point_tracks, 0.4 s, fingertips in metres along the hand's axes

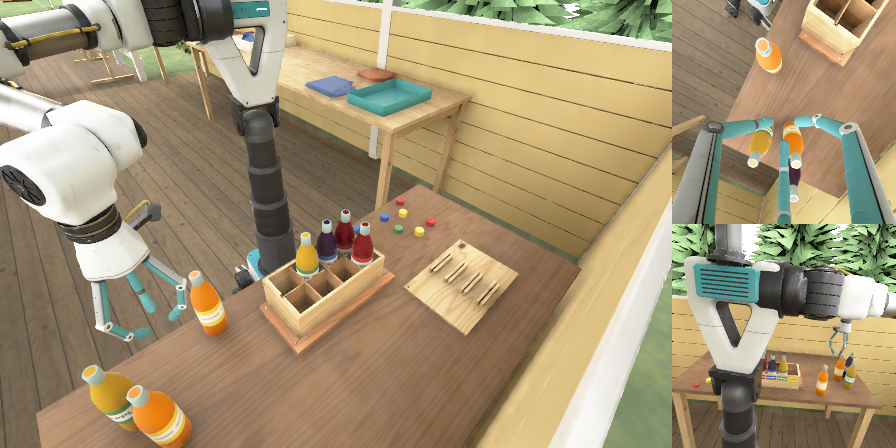R -305 159 528, -1 75 66, 67 49 -55, 37, tips 0 -25 199, 21 12 199, -22 13 199. Base. Camera 721, 2 -76 -66
0: (124.5, 270.5, 0.449)
1: (149.6, 305.9, 0.544)
2: (161.3, 327.9, 0.512)
3 thumb: (0.000, -0.025, 0.199)
4 index: (0.021, 0.012, 0.199)
5 middle: (-0.022, 0.013, 0.199)
base: (0.000, 0.000, 0.000)

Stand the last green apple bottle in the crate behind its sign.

0: (43.6, 314.6, 0.413)
1: (85.1, 344.7, 0.507)
2: (93.4, 370.9, 0.476)
3 thumb: (0.000, -0.024, 0.199)
